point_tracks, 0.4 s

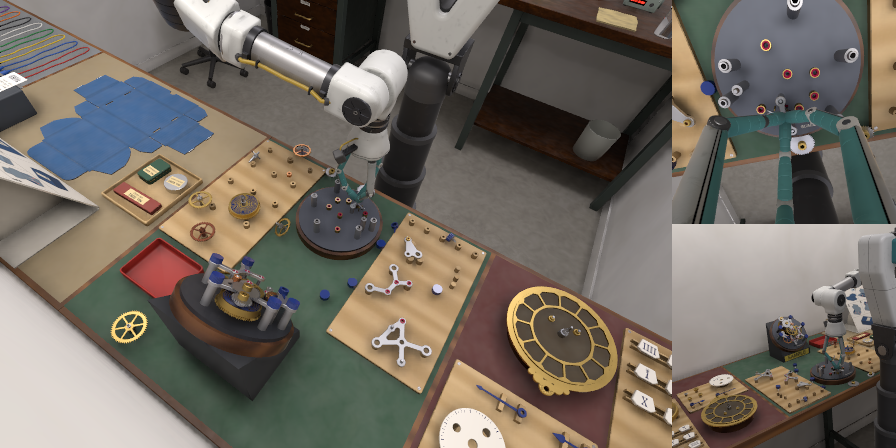R 51 -61 845, -7 61 79, -25 -78 58, 0, tips 0 -3 199, 5 4 199, -4 4 199. Camera 1547, 8 -61 -79
0: (364.6, 156.6, 0.750)
1: (358.6, 199.5, 0.839)
2: (356.2, 193.0, 0.851)
3: (0.000, -0.003, 0.199)
4: (0.005, 0.004, 0.199)
5: (-0.004, 0.004, 0.199)

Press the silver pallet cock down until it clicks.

0: (364.7, 156.6, 0.750)
1: (359.6, 201.9, 0.835)
2: (355.3, 190.6, 0.855)
3: (0.000, 0.012, 0.193)
4: (-0.013, -0.007, 0.192)
5: (0.013, -0.007, 0.191)
